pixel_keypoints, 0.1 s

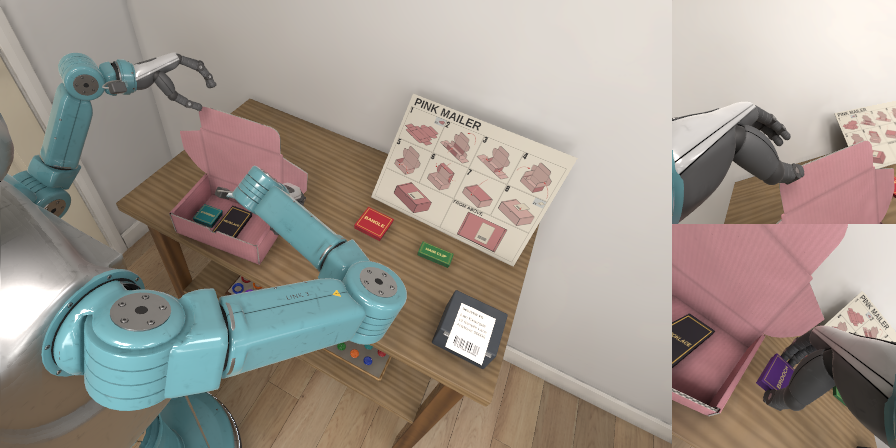R -117 -8 933, -8 64 76, 47 -65 60, 46, tips 15 15 124, 21 76 125, 4 77 125. L -289 -282 882, 68 43 59, -41 89 -18, 43, tips 15 -18 125, 21 -76 126, 4 -76 125. Base. Camera 841, 8 -64 -76

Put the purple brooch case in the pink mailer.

R427424518424491521435469512t501516498i500490498m500494499 L314249500359325499374284500t500500500i500500500m500500500
